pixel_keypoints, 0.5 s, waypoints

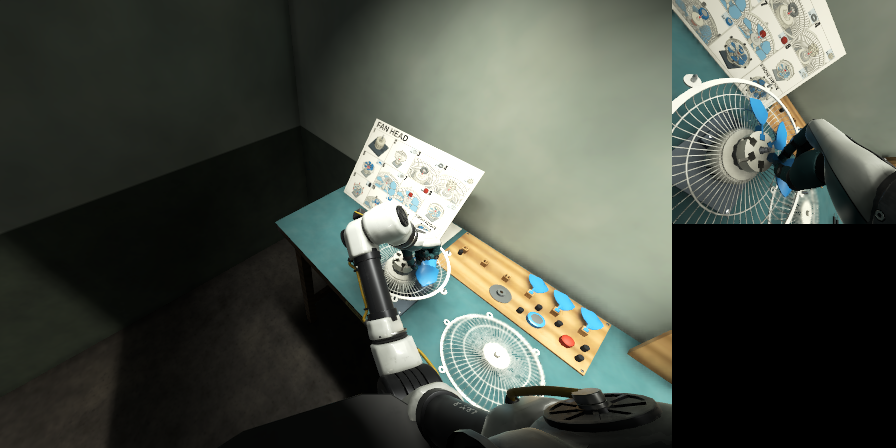R 206 103 701, 20 83 53, 74 -48 47, 0, tips 15 40 124, 16 55 125, 7 44 67, -9 40 59, -20 38 55. Base. Head -15 46. Camera 708, 0 -69 -72

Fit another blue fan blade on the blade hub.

R576505511t500506498i500495498m500500500r500500500l500500500 B500500500 E500500
